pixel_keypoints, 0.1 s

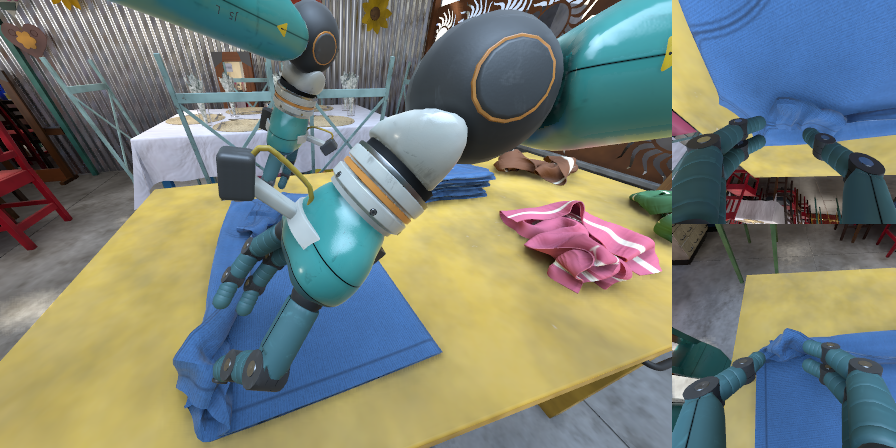R -85 87 188, -69 67 26, -25 -56 79, 40, tips 0 -29 145, 12 28 146, -12 28 146. L -121 -70 426, -38 69 61, -10 63 -77, 40, tips 0 29 145, 12 -28 147, -12 -28 146. Base. Head 0 35. Camera 1057, 0 -82 -57

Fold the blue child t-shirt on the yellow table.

R467482409384709464395599489t500500500i500500500m500500500 L440344479427454479436427490t500501500i500500500m500500500 B500500500
